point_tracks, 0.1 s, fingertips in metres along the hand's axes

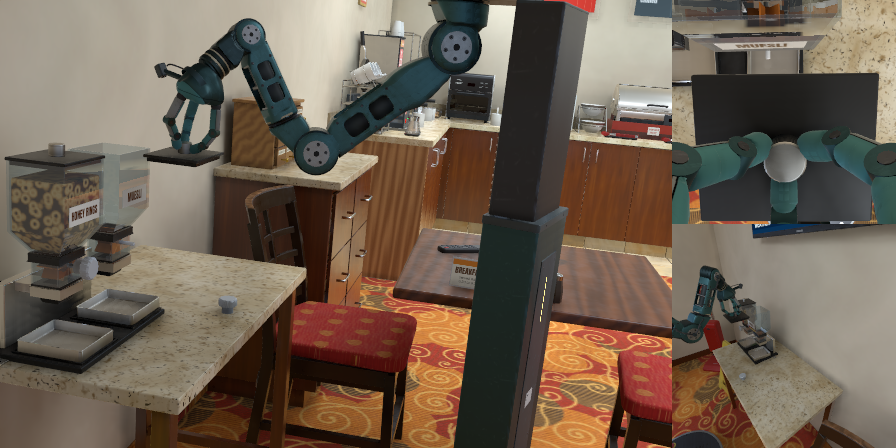R -300 -161 1479, -32 90 28, 67 1 74, 21, tips 0 -18 151, 17 10 151, -17 10 151. Base. Camera 585, 8 -97 -22
0: (201.0, 84.9, 1.445)
1: (176.1, 141.5, 1.464)
2: (192.8, 143.3, 1.494)
3 thumb: (0.000, -0.018, 0.151)
4 index: (0.017, 0.010, 0.151)
5 middle: (-0.017, 0.010, 0.151)
base: (0.000, 0.000, 0.000)

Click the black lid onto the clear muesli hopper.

0: (185.5, 64.7, 1.444)
1: (160.2, 121.4, 1.461)
2: (177.4, 123.8, 1.492)
3 thumb: (0.000, 0.013, 0.131)
4 index: (-0.019, -0.011, 0.121)
5 middle: (0.019, -0.011, 0.121)
